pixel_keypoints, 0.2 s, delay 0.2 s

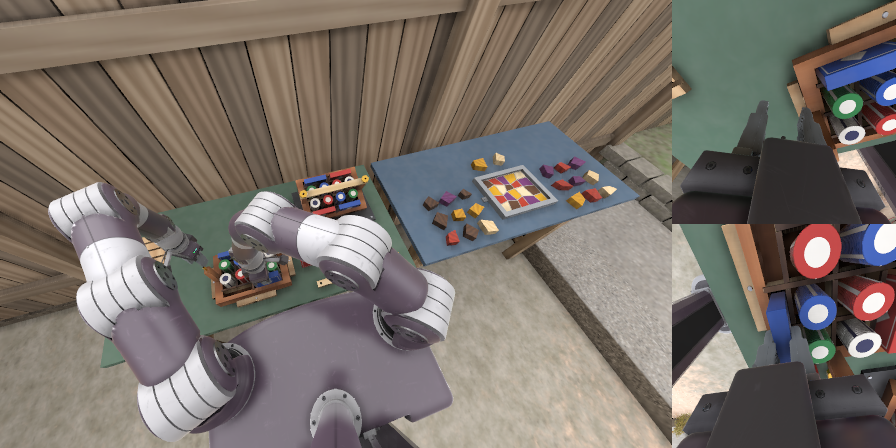R -244 186 850, 0 52 85, -30 -81 50, 19. L -486 130 860, 0 53 85, 97 21 -13, 39. Base. Camera 905, 0 -52 -85

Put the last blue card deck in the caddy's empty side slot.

R420561512431585513429575507 L343530500 B500500500
